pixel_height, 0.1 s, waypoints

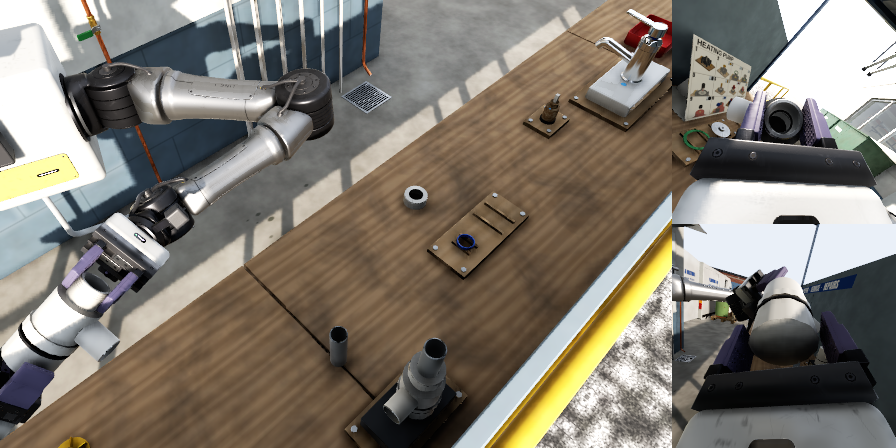R -389 613 254, 67 -47 57, 42 -39 -82, 82. L -311 554 318, -23 -32 -92, -72 -57 39, 42. Base. Camera 901, 0 80 60, 100 0 0

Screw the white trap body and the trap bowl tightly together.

R035353288483512485500 L092286348512492510490 B500500500
